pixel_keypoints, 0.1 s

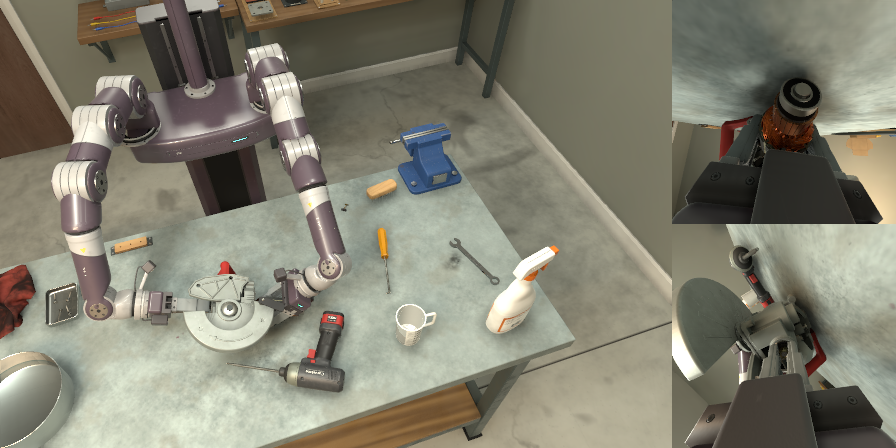R -314 197 1165, 95 9 30, -31 29 91, 13. L -168 213 1210, -74 53 40, 12 70 -70, 62. Base. Camera 2007, -3 -62 -78

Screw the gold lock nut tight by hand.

R315619500368623505368620495 L466592500432645503431610497 B500500500
